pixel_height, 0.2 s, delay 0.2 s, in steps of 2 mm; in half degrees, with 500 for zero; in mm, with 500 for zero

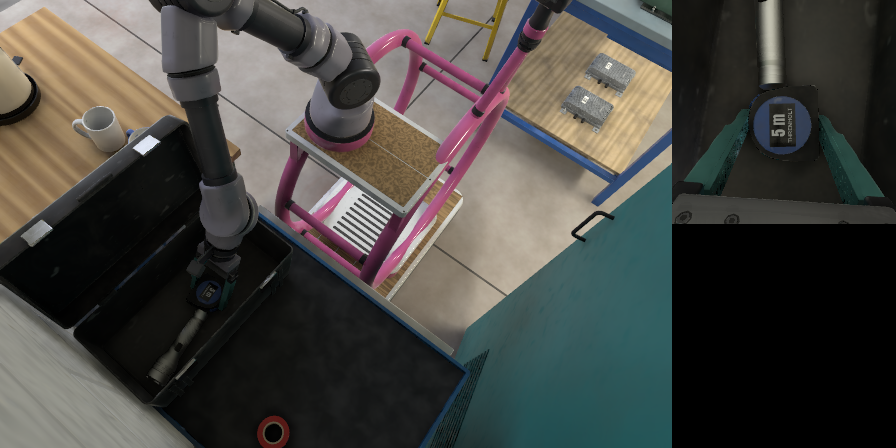R -194 1030 340, -25 90 -36, -82 0 57, 68. Camera 2014, 7 89 45, 100 -8 0

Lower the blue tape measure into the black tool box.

R208284510500502501490
